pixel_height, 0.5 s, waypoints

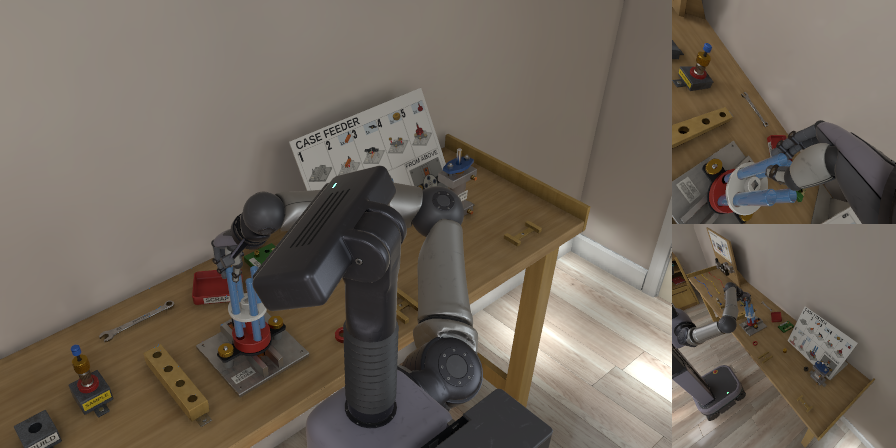R -219 849 989, -2 100 -2, -73 0 69, 9, tips 13 28 105, 20 50 106, 6 49 106, -9 35 49. Base. Camera 1079, -2 60 80, 100 3 0

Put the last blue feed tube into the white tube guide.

R231278217500500500491t501509498i499496499m500497499r500500500
